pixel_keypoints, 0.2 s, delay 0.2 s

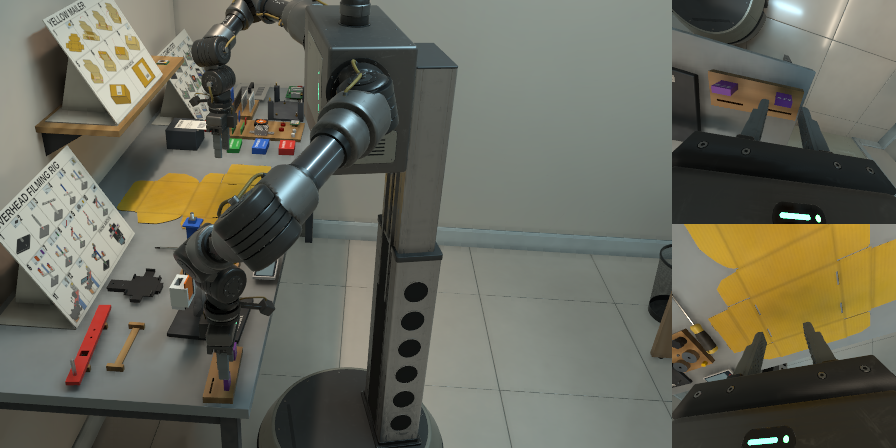R -332 -217 1971, -4 87 50, 20 -48 85, 53. L -219 280 1349, -3 86 50, -2 50 -86, 42. Base. Camera 1002, 4 -86 -50

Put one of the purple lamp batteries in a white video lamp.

R384329500 L387638502388726501392694501
